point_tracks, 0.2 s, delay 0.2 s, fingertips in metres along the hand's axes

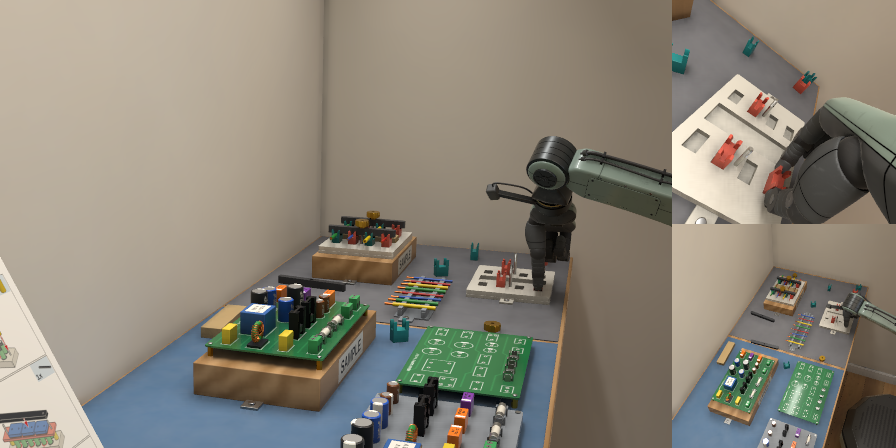R 376 98 1650, -1 98 21, 32 -19 93, 9, tips 20 36 148, 23 74 151, 8 54 76, -14 52 68. Base. Camera 1320, 2 -98 -21
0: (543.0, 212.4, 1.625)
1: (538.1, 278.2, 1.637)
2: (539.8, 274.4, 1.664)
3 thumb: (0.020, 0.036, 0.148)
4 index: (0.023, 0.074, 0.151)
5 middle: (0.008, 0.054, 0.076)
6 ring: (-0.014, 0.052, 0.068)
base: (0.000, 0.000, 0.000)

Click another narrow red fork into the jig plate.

0: (542.5, 221.7, 1.629)
1: (537.8, 286.7, 1.644)
2: (539.0, 284.0, 1.663)
3 thumb: (0.025, 0.072, 0.133)
4 index: (0.028, 0.037, 0.133)
